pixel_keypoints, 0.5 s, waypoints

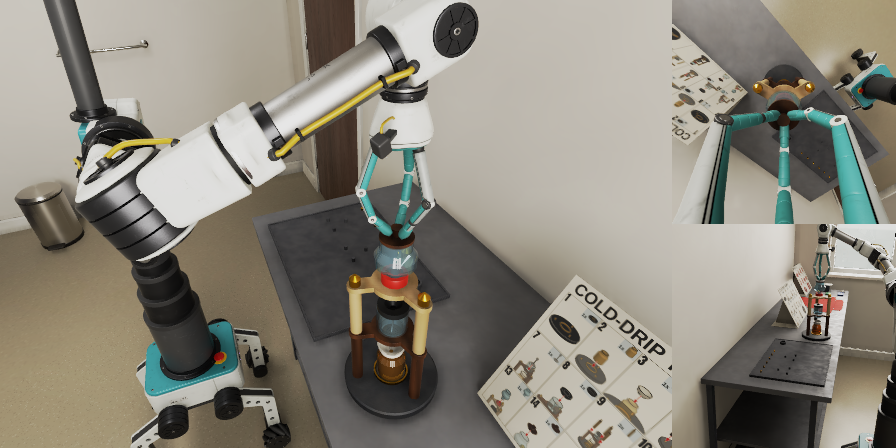R 94 6 612, 5 82 57, -57 -44 69, 11, tips 0 -13 199, 10 6 199, -9 6 199. Base. Camera 1497, -5 -82 -57

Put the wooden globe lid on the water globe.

R563398500567512498552497503t500499500i501501500m499500501 B500500500
